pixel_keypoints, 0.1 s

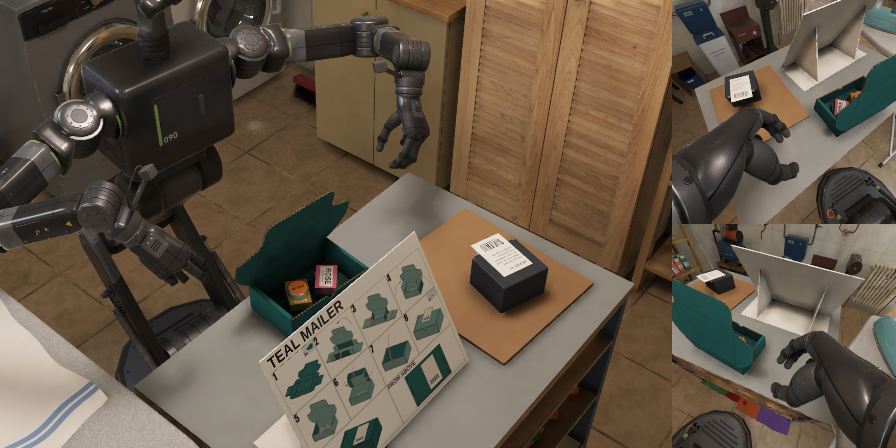R -278 79 1751, 25 38 89, 79 45 -42, 30, tips 15 24 124, 23 70 126, 6 69 125, -10 40 66, -21 39 59. L 117 -152 2016, -48 73 50, -54 -69 48, 41, tips 16 -18 125, 23 -74 126, 7 -74 126, -10 -40 66, -21 -39 59. Base. Camera 2279, -1 -75 -66

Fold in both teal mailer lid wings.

R348533500364553501379573503t500500500i500499500m500500500l500500500 L571352484534405483549429486t500497499i500502499m500502499r500500500l500500499 B500500500
